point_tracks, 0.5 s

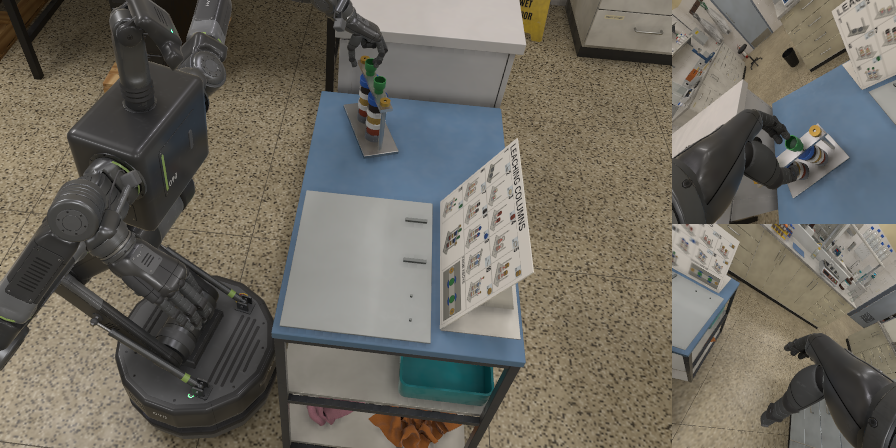R -268 125 1009, -4 65 76, 95 27 -18, 96, tips 15 -12 123, 21 106 124, 4 106 125, -13 107 122, -28 104 102. L 80 -442 1682, -3 65 76, -99 7 -10, 43, tips 15 -18 124, 24 -76 125, 6 -76 125, -10 -41 66, -22 -40 59. Base. Camera 1283, 3 -65 -76
0: (157.7, 254.3, 0.919)
1: (139.4, 289.3, 1.020)
2: (203.0, 309.8, 0.999)
3: (0.015, -0.012, 0.123)
4: (0.021, 0.106, 0.124)
5: (0.004, 0.106, 0.125)
6: (-0.013, 0.107, 0.122)
7: (-0.028, 0.104, 0.102)
10: (367.2, 21.3, 1.591)
11: (352.9, 61.4, 1.679)
12: (375.7, 60.4, 1.685)
13: (0.015, -0.018, 0.124)
14: (0.024, -0.076, 0.125)
15: (0.006, -0.076, 0.125)
16: (-0.010, -0.041, 0.066)
17: (-0.022, -0.040, 0.059)
base: (0.000, 0.000, 0.000)

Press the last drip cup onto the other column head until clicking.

0: (157.1, 254.6, 0.918)
1: (138.9, 289.6, 1.020)
2: (202.6, 310.1, 0.998)
10: (342.6, 22.8, 1.561)
11: (329.1, 63.6, 1.649)
12: (352.5, 62.6, 1.655)
17: (-0.021, -0.039, 0.060)
